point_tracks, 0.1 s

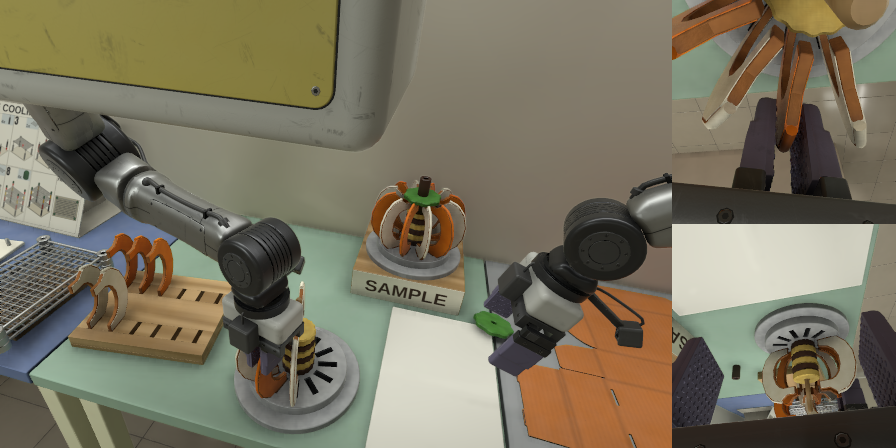R 223 143 526, -38 74 55, -26 49 -83, 94. L -100 185 554, -6 86 52, 86 31 -41, 14. Base. Camera 577, 6 -85 -52
0: (566.0, 269.7, 0.460)
1: (498.7, 302.4, 0.574)
2: (507.1, 364.0, 0.479)
10: (260.8, 289.2, 0.492)
11: (273.8, 360.3, 0.547)
12: (254.7, 349.5, 0.561)
base: (0.000, 0.000, 0.000)

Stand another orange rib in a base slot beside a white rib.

0: (565.7, 269.8, 0.460)
1: (498.4, 302.5, 0.574)
2: (506.8, 364.1, 0.479)
10: (257.7, 260.1, 0.471)
11: (271.6, 337.1, 0.526)
12: (251.7, 326.6, 0.540)
